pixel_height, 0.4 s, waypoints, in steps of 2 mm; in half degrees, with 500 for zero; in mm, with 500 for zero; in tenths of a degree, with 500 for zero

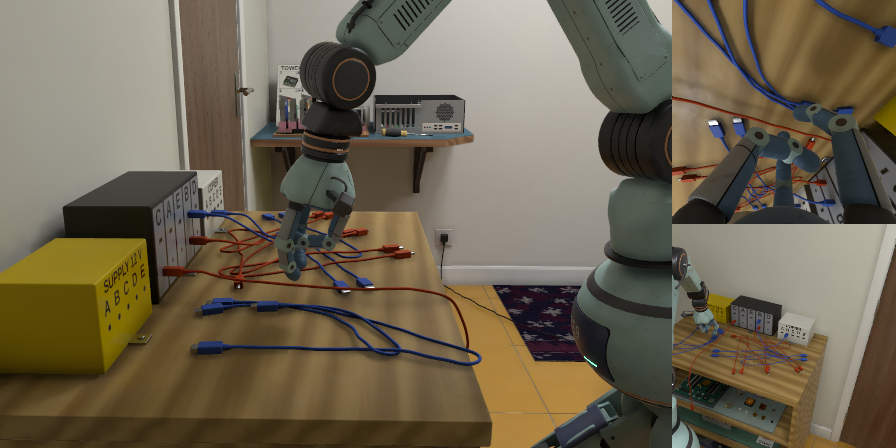R -41 279 811, -17 98 4, -97 -17 17, 34, tips 0 28 102, 19 10 147, -22 12 147. Base. Camera 1160, 0 26 96, 100 1 0

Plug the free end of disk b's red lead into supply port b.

R300298417498499499499t500500500i500500500m500500500 B500500500
